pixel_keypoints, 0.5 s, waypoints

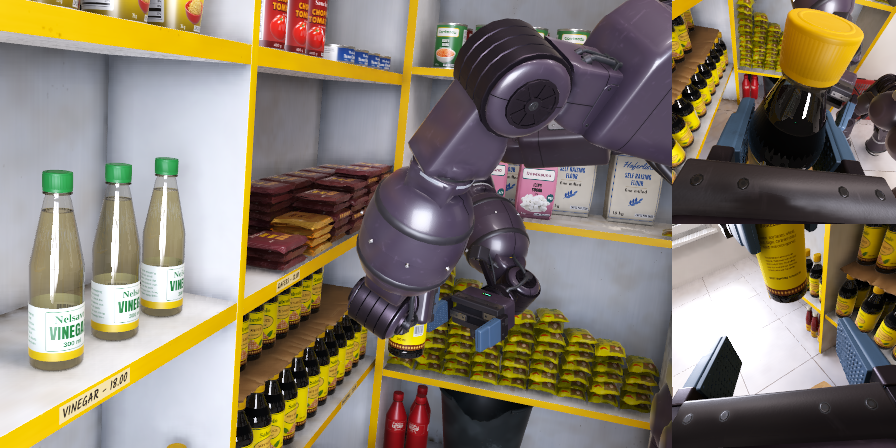R 197 172 1175, -72 30 -62, -69 -20 70, 94. L 119 110 1098, 35 2 94, 93 14 -35, 54. Camera 1012, 8 -98 -18

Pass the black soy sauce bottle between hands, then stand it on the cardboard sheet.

R660614500 L553625513606624501569610507
